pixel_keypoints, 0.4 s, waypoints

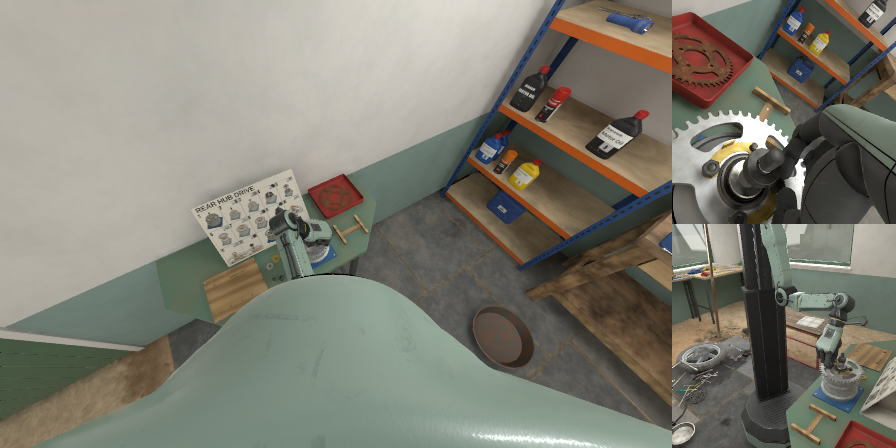R -76 73 957, -8 56 83, 90 -33 30, 1, tips 18 41 130, 28 68 131, 8 54 76, -13 51 67. Base. Head -3 58. Camera 992, 0 -53 -85

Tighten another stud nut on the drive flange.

R481500498477527496484522500t501497500i499504500m500500502r500499502
